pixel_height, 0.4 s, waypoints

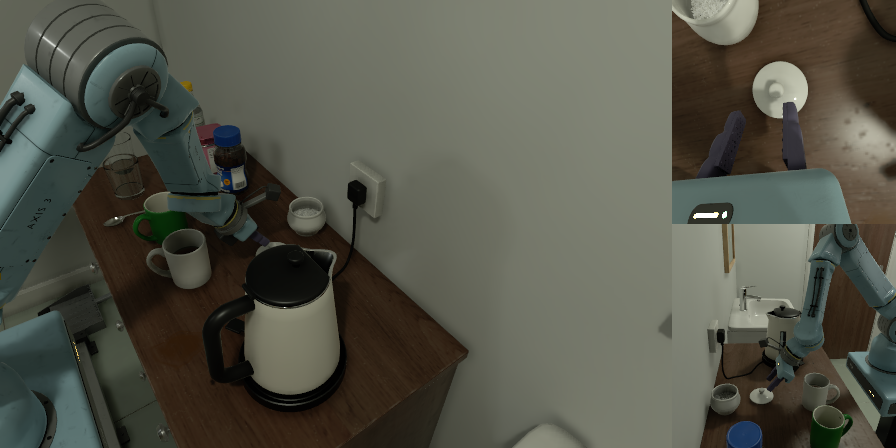R -135 580 669, 48 81 33, 56 0 -83, 42. Camera 651, 2 63 78, 100 -3 0

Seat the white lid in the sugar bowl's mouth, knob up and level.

R271246042500500500500
